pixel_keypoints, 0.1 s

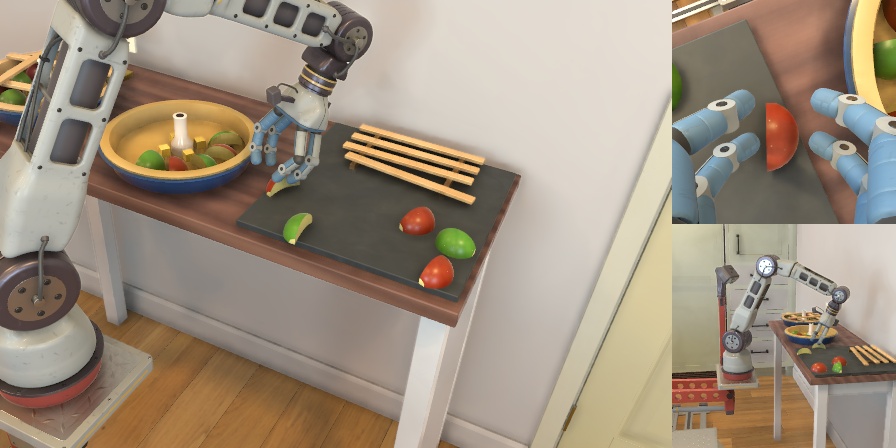R -104 -99 1160, -45 82 34, -65 -57 50, 40, tips 19 -28 147, 18 28 147, -18 27 146, -18 -28 147. Base. Camera 683, 7 -80 -60

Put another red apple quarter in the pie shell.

R469333508447435509429412506t500505500i500494500m500495500r500506500 B500500500
